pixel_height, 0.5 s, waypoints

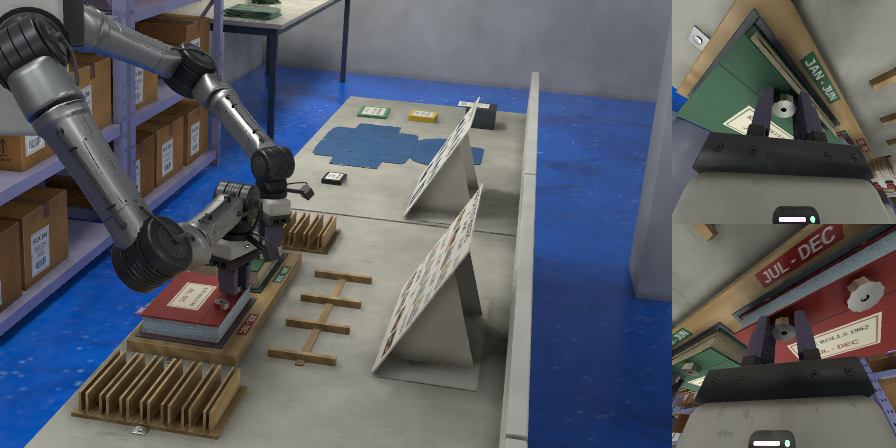R -154 775 1819, 0 100 0, -52 0 -85, 27. L -102 775 2087, 0 100 0, 48 0 -87, 27. Base. Camera 862, 2 33 94, 100 -6 0

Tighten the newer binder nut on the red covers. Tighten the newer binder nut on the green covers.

R232284086500617500515 L268238086500619500511 B500500500
